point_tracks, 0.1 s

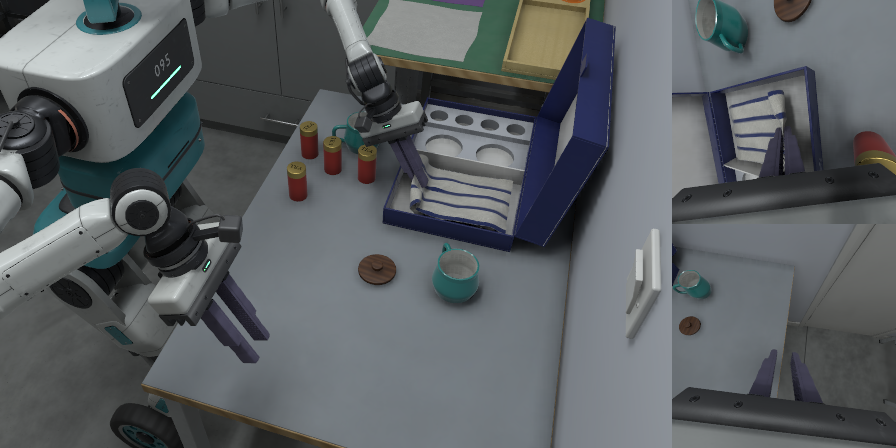R -112 160 854, 41 72 56, -31 69 -65, 26. L 176 -91 1334, 45 77 46, -83 17 53, 3. Base. Camera 945, -1 -69 -72
0: (204.6, 283.1, 0.786)
1: (258.4, 328.8, 0.868)
2: (244.8, 356.6, 0.839)
10: (395.6, 132.1, 1.280)
11: (413.9, 180.8, 1.341)
12: (424.0, 178.5, 1.328)
base: (0.000, 0.000, 0.000)

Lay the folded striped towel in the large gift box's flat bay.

0: (204.6, 283.0, 0.786)
1: (258.4, 328.8, 0.868)
2: (244.8, 356.5, 0.839)
10: (392.7, 126.0, 1.270)
11: (406.2, 176.1, 1.338)
12: (422.9, 172.7, 1.318)
